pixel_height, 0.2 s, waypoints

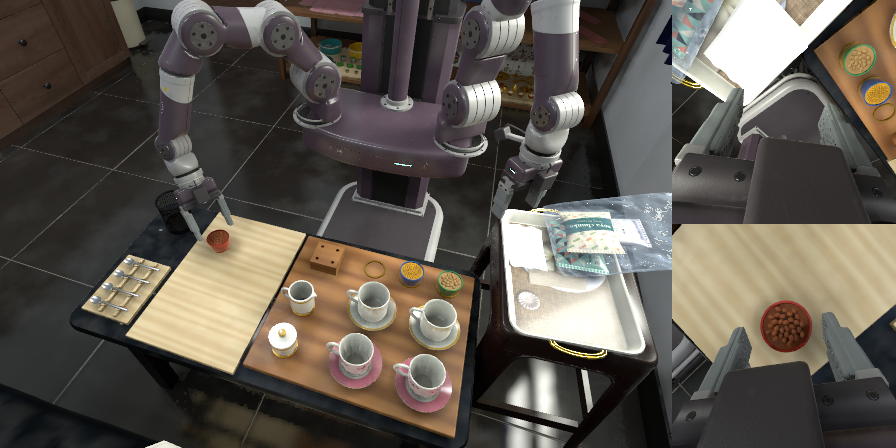R -320 748 693, 31 86 -40, -79 0 -61, 74. L 379 598 615, 0 100 0, -93 0 -36, 78. Base. Camera 822, -1 73 69, 100 1 0

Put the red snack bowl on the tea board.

R213227072500500501500 L515204224500500500500 B500500500
